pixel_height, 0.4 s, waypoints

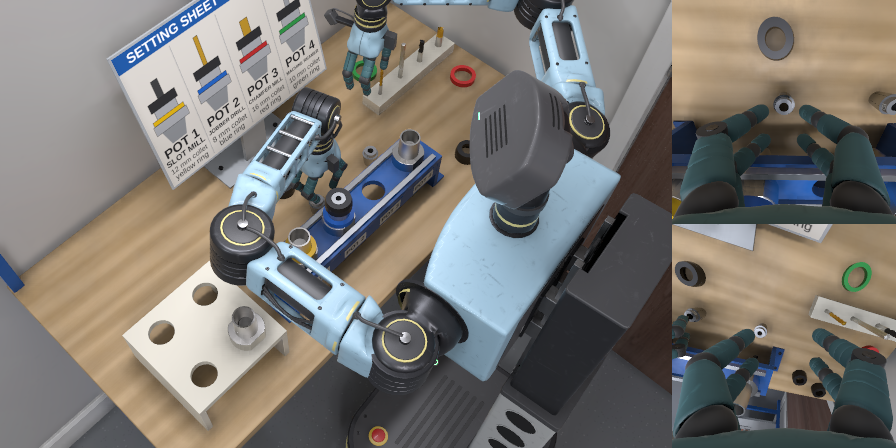R 64 1109 1019, 0 100 -1, 45 1 89, 59, tips 18 -38 131, 19 37 131, -19 38 131, -19 -38 131. L -32 1207 820, 0 100 -1, 68 1 73, 31, tips 19 23 131, 19 -23 131, -19 -23 131, -19 23 131. Base. Camera 1301, 0 86 52, 100 0 0

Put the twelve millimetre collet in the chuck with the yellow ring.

R367034145502501500501t500501499i500500500m500501500r500500500 L319187083501500500499t500500500i500500500m500500500r500500500 B500500500
